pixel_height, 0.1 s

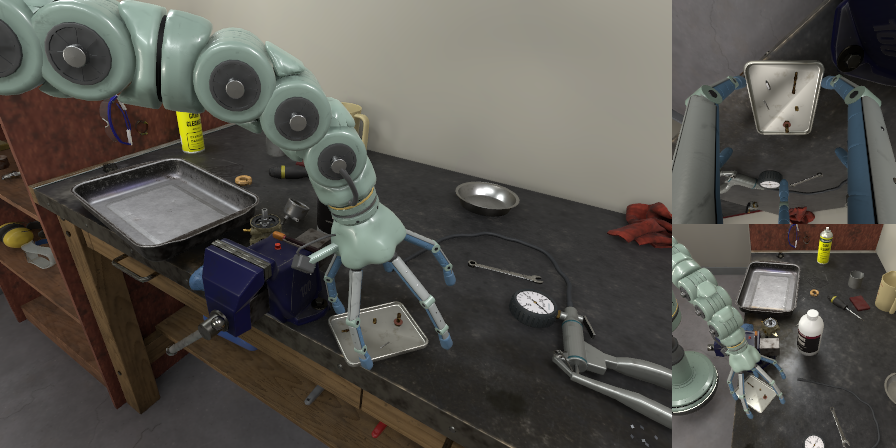R 104 415 454, 37 92 12, 51 -31 80, 172, tips 0 -94 191, 89 -29 191, 54 74 192, -53 74 192, -87 -28 192. Camera 456, 1 51 86, 100 -3 0

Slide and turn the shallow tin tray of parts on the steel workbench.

R391308040500482502492t500504501i493501501m497496500r503496500l505502500
